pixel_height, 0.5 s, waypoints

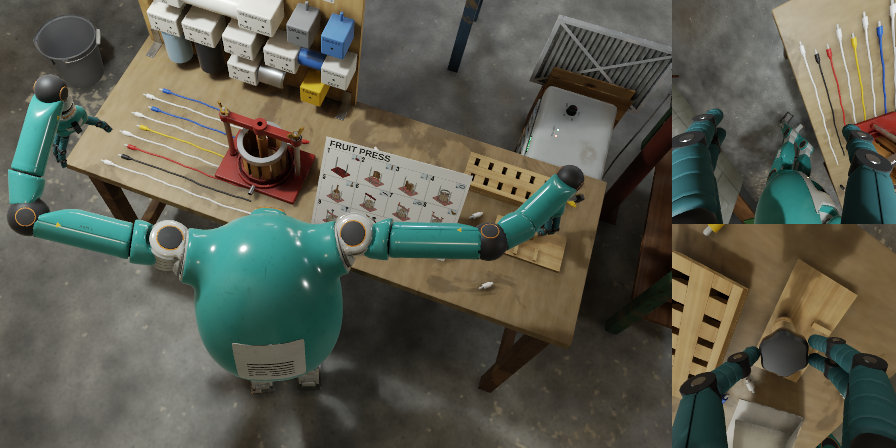R 639 1654 830, 0 100 0, 16 0 -99, 53, tips 0 -36 146, 12 34 147, -12 34 147. L -635 1456 940, 0 100 1, 72 -1 70, 126, tips 0 75 145, 12 -74 147, -12 -74 147. Base. Camera 1771, 2 90 44, 100 -3 0

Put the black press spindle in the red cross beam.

R540218118500500500480t500515497i500488498m500489498 L083143315 B500500500
